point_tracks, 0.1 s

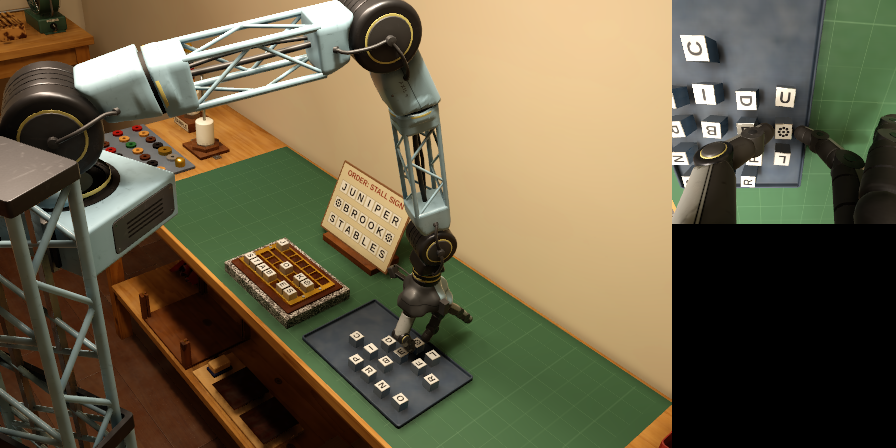R 183 254 1528, -2 81 58, 78 -35 52, 27, tips 0 -26 176, 30 122 159, 0 24 178, -30 125 157. Camera 1094, 5 -83 -56
0: (422.6, 297.2, 1.458)
1: (409.8, 342.5, 1.516)
2: (424.9, 333.2, 1.540)
3: (0.000, -0.026, 0.176)
4: (0.030, 0.122, 0.159)
5: (0.000, 0.024, 0.178)
6: (-0.030, 0.125, 0.157)

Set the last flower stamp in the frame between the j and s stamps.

0: (422.0, 299.1, 1.461)
1: (409.3, 344.3, 1.518)
2: (424.4, 334.9, 1.543)
4: (0.030, 0.126, 0.156)
5: (0.000, 0.025, 0.177)
6: (-0.030, 0.125, 0.156)
